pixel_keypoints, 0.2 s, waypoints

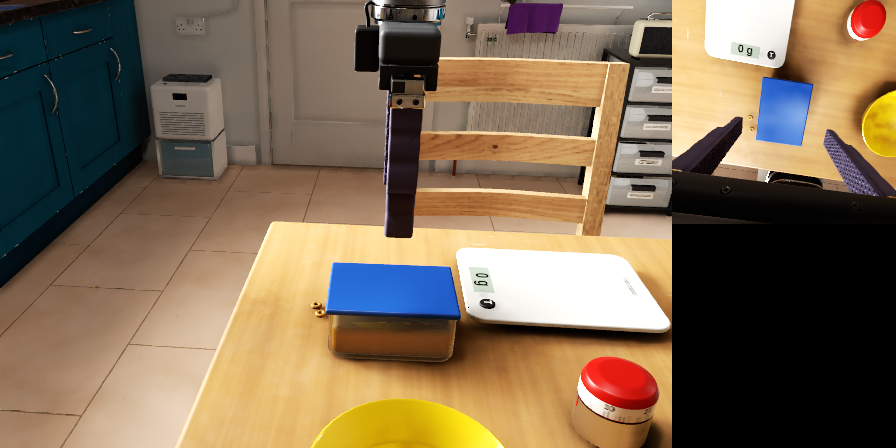R 60 -27 595, -1 90 43, -6 43 -90, 116. Camera 399, 1 -90 -43

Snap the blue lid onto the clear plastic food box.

R568256492559408493563486492
